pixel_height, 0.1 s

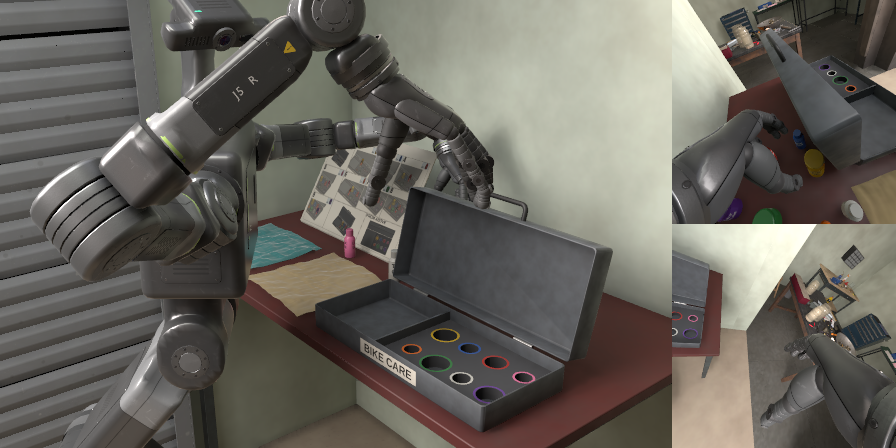R 92 249 776, 0 100 0, 100 0 2, 96, tips 15 -12 123, 21 106 124, 4 106 125, -13 107 122, -28 104 102. L 242 553 1584, -27 94 -21, -61 0 79, 68, tips 15 -5 124, 24 -88 126, 6 -89 125, -10 -40 66, -21 -39 60. Base. Camera 736, -1 34 94, 100 2 0

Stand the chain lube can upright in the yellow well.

R424193487500500500500 L445219168500500500490t500490500i499504500m500505500r500500500l500500499 B500500500
